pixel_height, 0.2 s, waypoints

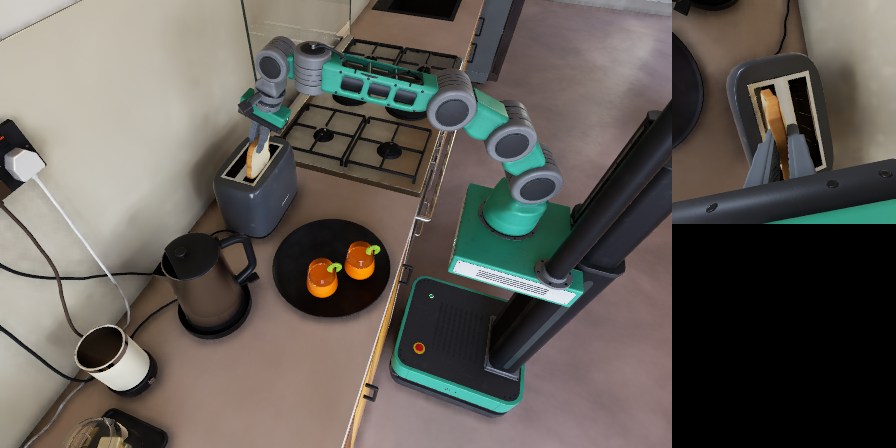R -210 638 791, -34 94 10, -88 -35 32, 11. Camera 913, 0 77 64, 100 0 0

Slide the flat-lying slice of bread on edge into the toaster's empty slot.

R256149259499500497499
